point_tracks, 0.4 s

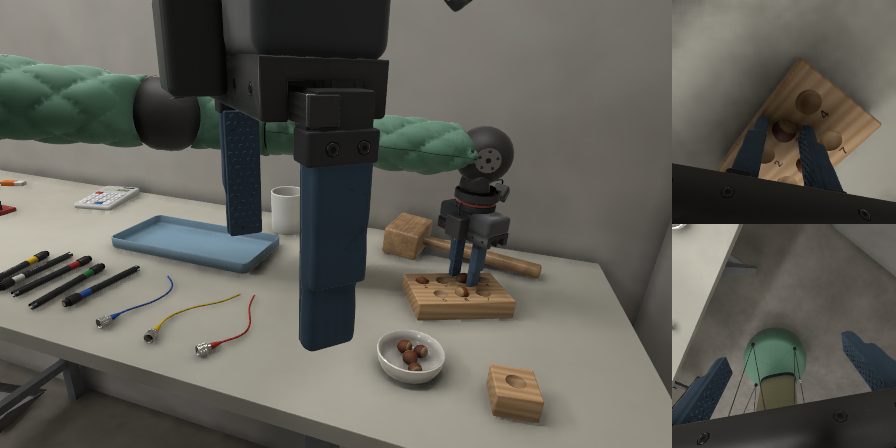R -30 15 216, -4 93 36, 44 34 -83, 110. L 221 86 741, -4 93 37, 49 34 -80, 31. Camera 387, 4 -93 -36
0: (271.1, -18.3, 0.172)
1: (241.2, 210.8, 0.270)
2: (331.3, 320.4, 0.162)
10: (473.6, 207.5, 0.697)
11: (474.0, 279.3, 0.720)
12: (452.3, 266.7, 0.761)

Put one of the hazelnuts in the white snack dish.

0: (271.8, -17.9, 0.172)
1: (241.8, 211.0, 0.270)
2: (332.2, 320.3, 0.162)
10: (473.7, 207.9, 0.697)
11: (470.5, 277.7, 0.727)
12: (455.6, 269.0, 0.755)
